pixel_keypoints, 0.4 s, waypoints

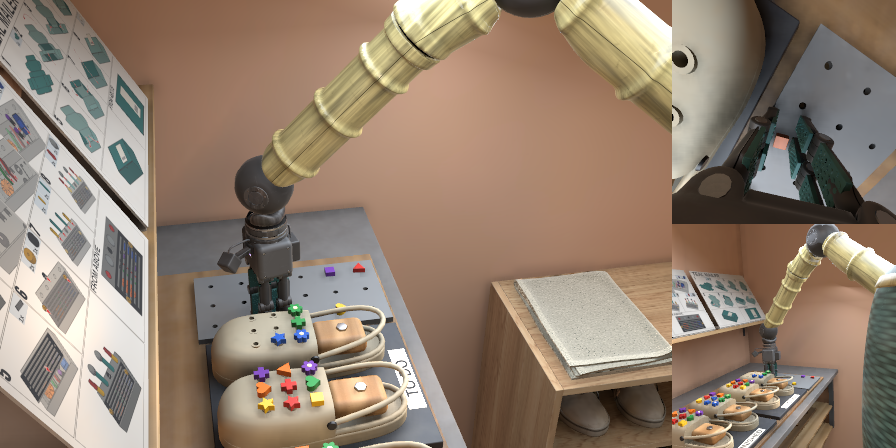R -106 139 1351, 0 85 52, -41 -48 78, 25. Camera 870, 0 -85 -52

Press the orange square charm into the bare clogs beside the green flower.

R431535500437636504430620496
